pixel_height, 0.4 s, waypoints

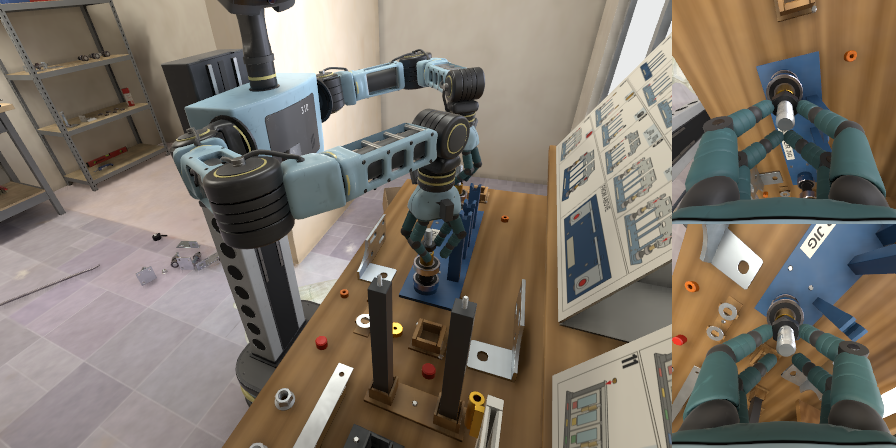R 139 417 527, 0 100 0, 98 0 22, 24, tips 18 -18 131, 19 22 131, -19 17 130, -19 -16 130. L 259 414 800, 0 100 0, 77 0 -64, 22, tips 19 20 131, 19 -18 131, -19 -8 128, -19 7 128. Base. Camera 543, -5 55 83, 100 10 0

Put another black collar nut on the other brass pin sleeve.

R421246126500601500483t500511496i500485495m500488496r500512495 L450174128500605500485t500493498i497512496m500501499r500500499 B500500500
